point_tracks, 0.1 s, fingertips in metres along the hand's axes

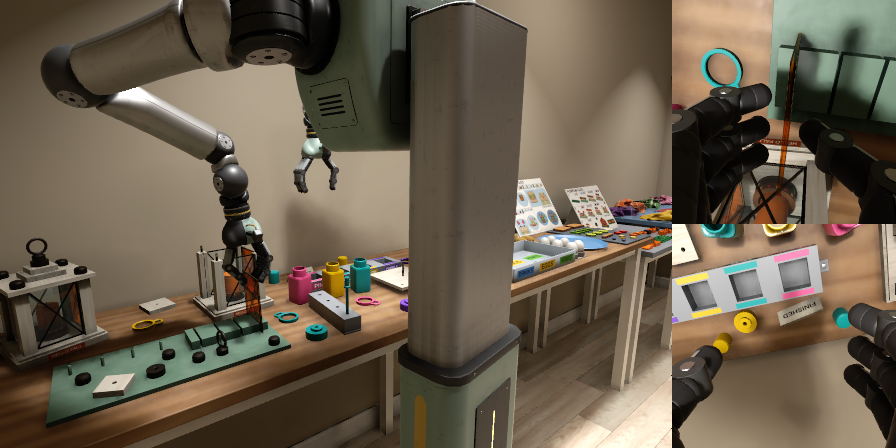R -58 -118 1178, 2 98 18, -90 10 -42, 84, tips 0 -51 145, 23 49 147, 0 51 147, -23 49 147. L -207 126 911, 13 96 25, -82 25 -52, 19, tips 0 19 144, 23 -17 147, 0 -17 146, -23 -17 146. Base. Camera 426, -2 -98 -18
0: (315.4, 145.9, 1.157)
1: (331.6, 184.2, 1.200)
2: (300.9, 186.0, 1.156)
3 thumb: (0.000, -0.051, 0.145)
4 index: (0.023, 0.049, 0.147)
5 middle: (0.000, 0.051, 0.147)
6 ring: (-0.023, 0.049, 0.147)
10: (239.7, 227.8, 0.880)
11: (241.8, 277.8, 0.901)
12: (256.9, 272.7, 0.921)
13 thumb: (0.000, 0.019, 0.144)
14 index: (0.023, -0.017, 0.147)
15 middle: (0.000, -0.017, 0.146)
16 ring: (-0.023, -0.017, 0.146)
base: (0.000, 0.000, 0.000)

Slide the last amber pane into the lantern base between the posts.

0: (315.3, 145.9, 1.157)
1: (331.5, 184.2, 1.200)
2: (300.7, 186.0, 1.156)
3 thumb: (0.000, -0.052, 0.145)
10: (239.5, 227.7, 0.880)
11: (242.0, 277.6, 0.901)
12: (256.3, 272.7, 0.920)
13 thumb: (0.000, 0.017, 0.144)
14 index: (0.023, -0.014, 0.147)
15 middle: (0.000, -0.015, 0.146)
16 ring: (-0.023, -0.015, 0.146)
